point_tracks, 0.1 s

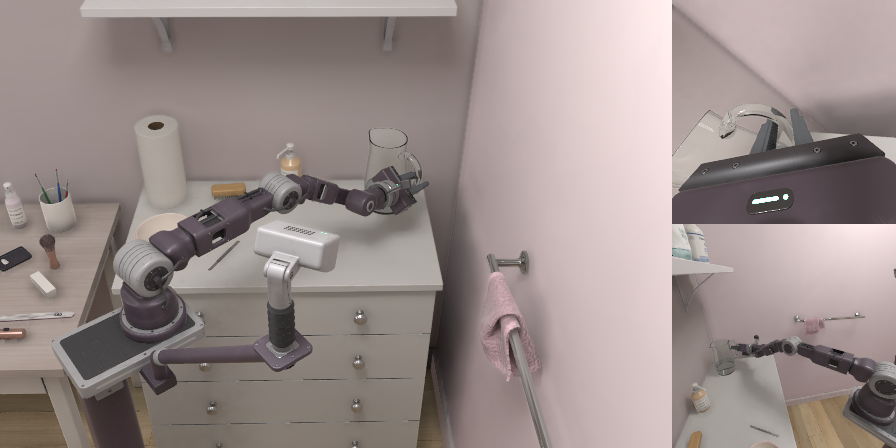R 218 -115 1915, 62 -26 74, 54 83 -16, 24. Camera 1211, 1 -79 -62
0: (392.9, 189.4, 1.826)
1: (414.0, 172.3, 1.918)
2: (423.3, 186.0, 1.911)

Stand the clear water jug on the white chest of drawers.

0: (392.9, 189.8, 1.826)
1: (411.7, 168.8, 1.920)
2: (425.6, 189.6, 1.910)
